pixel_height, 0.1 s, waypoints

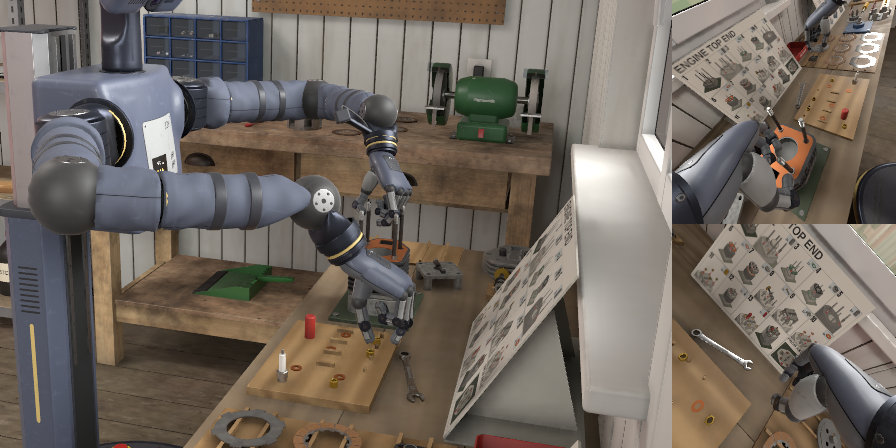R 85 495 1096, 0 100 0, 100 0 0, 10, tips 15 29 124, 15 64 125, 7 44 74, -10 40 66, -21 39 60. L 81 459 1525, -32 94 -9, -59 -12 80, 24, tips 16 -20 106, 16 -73 107, 6 -44 77, -10 -41 66, -21 -39 59. Base. Camera 608, 1 29 96, 100 -4 0

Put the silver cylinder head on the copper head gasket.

R382334114501500499501t500499500i500500500m499500499r500500500l499501499 L368209175500500501501t500500500i500500500m500500498r500500500l500500500 B500500501
